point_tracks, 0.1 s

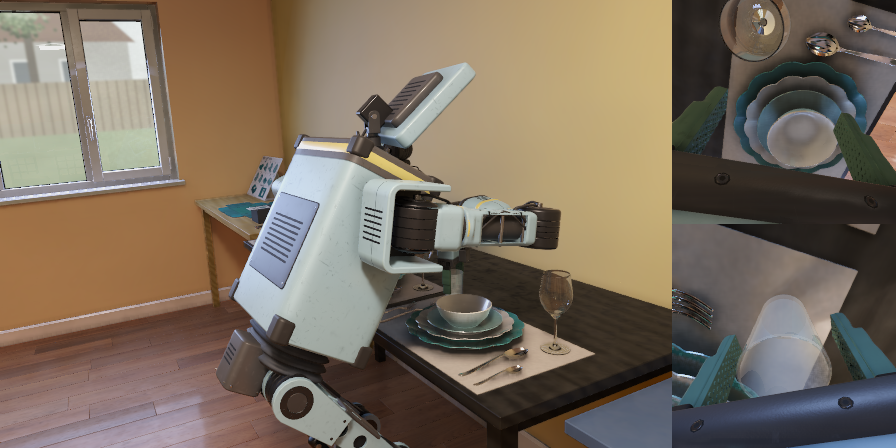R 339 176 1548, 6 97 22, 57 -21 79, 79. L 201 -25 1677, 7 98 20, -90 15 -42, 93. Base. Camera 566, -7 -98 -21
0: (451.9, 244.0, 1.522)
1: (445.4, 289.4, 1.509)
2: (459.1, 279.0, 1.587)
10: (397.7, 177.0, 1.652)
11: (383.8, 217.7, 1.653)
12: (414.5, 212.6, 1.700)
base: (0.000, 0.000, 0.000)

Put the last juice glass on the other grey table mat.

0: (452.0, 242.1, 1.521)
1: (445.4, 287.5, 1.508)
2: (459.0, 277.2, 1.586)
